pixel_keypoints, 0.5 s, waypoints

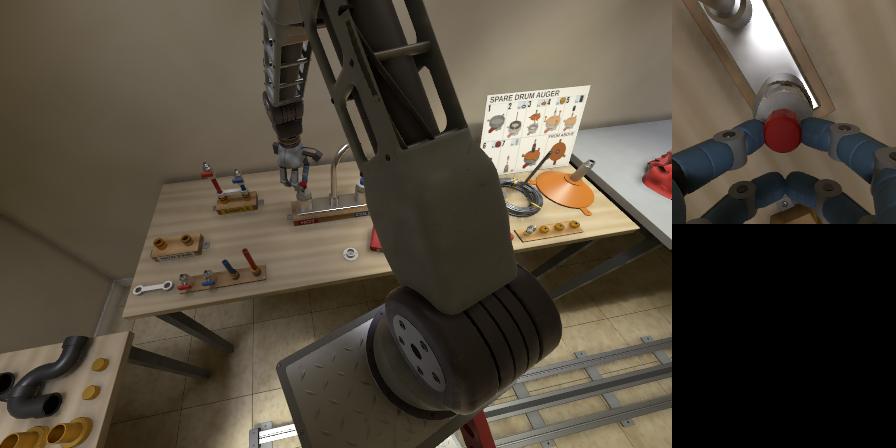R -122 -131 797, 1 59 81, -30 77 -56, 18, tips 18 -17 146, 18 17 146, -18 7 142, -18 -6 142. Base. Head -28 54. Camera 721, 0 -59 -81

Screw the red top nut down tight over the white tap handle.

R455395513462438506459445516t500509497i500487495m500498499r500502499 B500500500 E500500
